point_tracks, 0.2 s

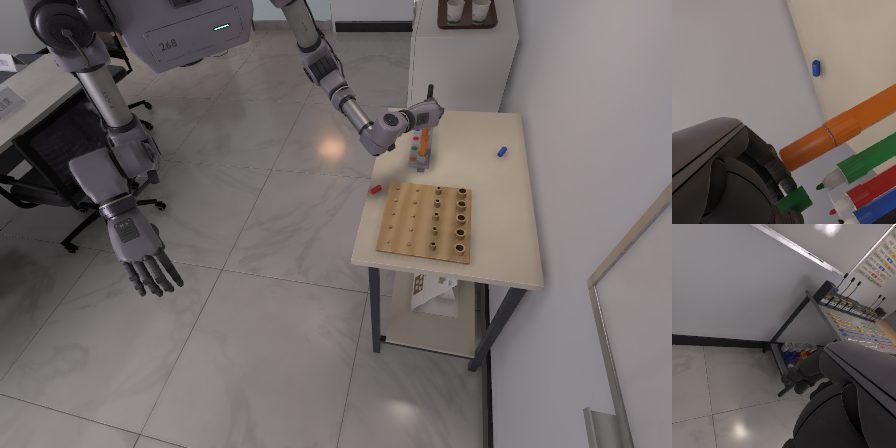R -360 86 765, 10 63 77, 51 63 -58, 96, tips 15 -12 123, 26 105 124, 5 106 125, -16 106 122, -40 102 103. L 289 -361 1135, 24 -62 75, -97 -13 20, 13, tips 15 -33 124, 22 -62 125, 5 -60 125, -12 -43 56, -28 -40 50. Base. Camera 849, -10 -63 -77
0: (136.7, 228.4, 0.673)
1: (159.7, 245.3, 0.799)
2: (172.9, 283.2, 0.731)
3: (0.015, -0.012, 0.123)
4: (0.026, 0.105, 0.124)
5: (0.005, 0.106, 0.125)
6: (-0.016, 0.106, 0.122)
7: (-0.040, 0.102, 0.103)
10: (424.6, 124.4, 1.046)
11: (421.3, 108.3, 1.138)
12: (432.0, 109.0, 1.132)
13: (0.015, -0.033, 0.124)
14: (0.022, -0.062, 0.125)
15: (0.005, -0.060, 0.125)
16: (-0.012, -0.043, 0.056)
17: (-0.028, -0.040, 0.050)
base: (0.000, 0.000, 0.000)

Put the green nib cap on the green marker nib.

0: (136.7, 228.5, 0.673)
1: (159.7, 245.3, 0.799)
2: (172.9, 283.3, 0.731)
10: (425.4, 125.4, 1.045)
11: (423.7, 109.1, 1.137)
12: (430.2, 109.9, 1.134)
13: (0.016, -0.048, 0.120)
14: (0.021, -0.056, 0.123)
15: (0.005, -0.053, 0.122)
